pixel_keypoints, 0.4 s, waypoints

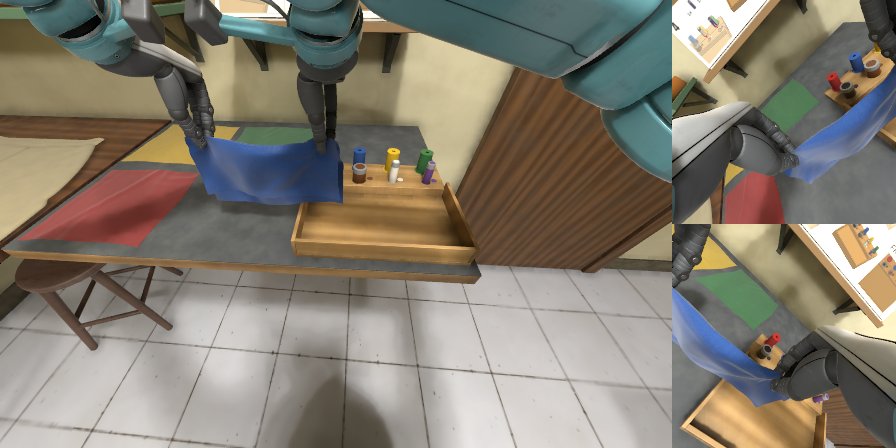R -21 -123 345, 0 69 72, 7 -72 69, 0, tips 15 40 124, 21 53 125, 4 53 123. L -206 -133 354, 0 69 72, -6 72 -69, 0, tips 16 -39 125, 21 -54 125, 4 -53 124. Base. Head 4 46. Camera 352, 0 -69 -72

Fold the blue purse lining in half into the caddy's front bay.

R528219540520373530521363529t500502499i500499500m500500500 L373216538402366530406358529t500498499i500501499m500500500 B500500500
